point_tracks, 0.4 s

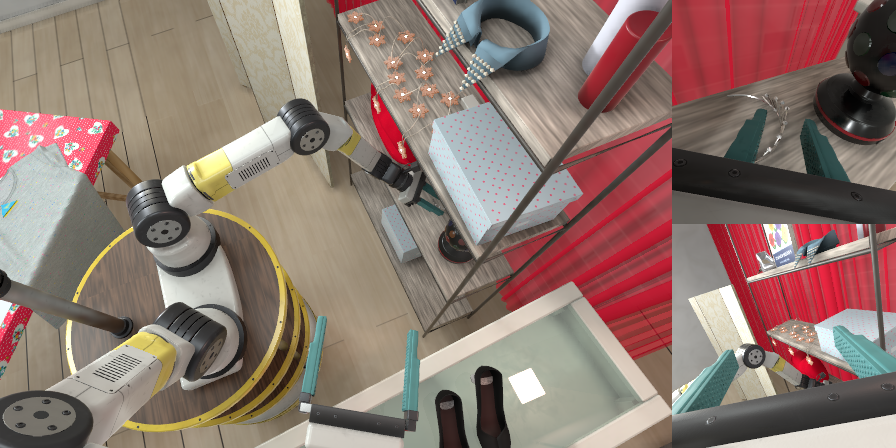R 41 146 538, 15 -87 46, 99 14 -7, 110. L 343 -60 1321, 83 47 29, -36 86 -37, 41. Camera 1240, -8 -41 -91
0: (353.7, 433.1, 0.483)
1: (317.3, 325.2, 0.542)
2: (414.4, 340.3, 0.534)
10: (411.3, 186.4, 1.286)
11: (437.5, 212.5, 1.310)
12: (442.4, 196.8, 1.332)

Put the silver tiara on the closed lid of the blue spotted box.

0: (353.4, 433.2, 0.482)
1: (317.0, 325.3, 0.542)
2: (414.1, 340.4, 0.533)
10: (416.9, 190.8, 1.296)
11: (444.3, 211.8, 1.326)
12: (446.3, 205.2, 1.335)
